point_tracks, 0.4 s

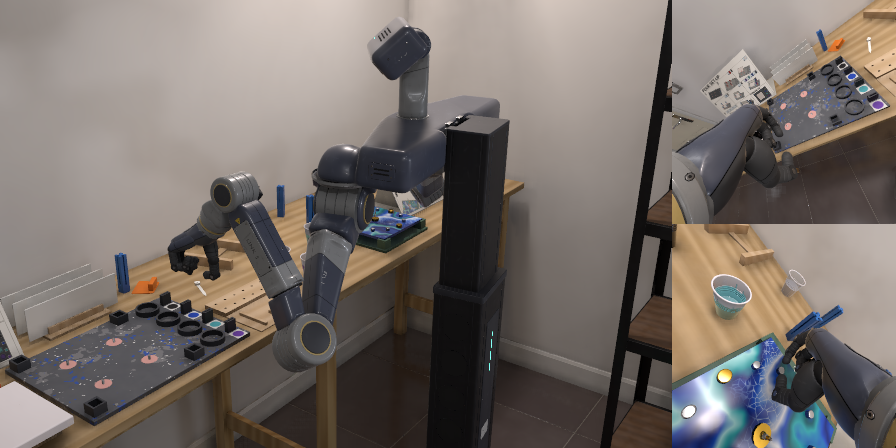R 42 -37 2475, -1 94 34, -98 -7 16, 10, tips 17 28 107, 19 61 108, 7 45 63, -10 43 56, -22 42 51. L -276 109 1534, 0 93 37, 88 17 -45, 15, tips 17 -26 107, 17 -68 108, 6 -44 74, -10 -40 66, -21 -39 60. Base. Camera 934, 0 -93 -36
0: (348.7, 175.7, 2.435)
1: (352.6, 211.8, 2.473)
2: (343.5, 211.2, 2.478)
3: (0.017, 0.028, 0.107)
4: (0.019, 0.061, 0.108)
5: (0.007, 0.045, 0.063)
6: (-0.010, 0.043, 0.056)
7: (-0.022, 0.042, 0.051)
10: (192.7, 221.7, 1.490)
11: (203.9, 279.4, 1.526)
12: (189.9, 275.8, 1.542)
13: (0.017, -0.026, 0.107)
14: (0.017, -0.068, 0.108)
15: (0.006, -0.044, 0.074)
16: (-0.010, -0.040, 0.066)
17: (-0.021, -0.039, 0.060)
base: (0.000, 0.000, 0.000)

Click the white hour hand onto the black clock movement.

0: (370.3, 152.7, 2.374)
1: (370.6, 191.7, 2.390)
2: (361.0, 189.7, 2.408)
3: (0.017, 0.026, 0.107)
4: (0.017, 0.068, 0.107)
5: (0.006, 0.044, 0.073)
6: (-0.010, 0.041, 0.063)
7: (-0.022, 0.039, 0.056)
10: (193.0, 221.7, 1.490)
11: (204.2, 279.4, 1.526)
12: (190.2, 275.8, 1.542)
15: (0.006, -0.044, 0.073)
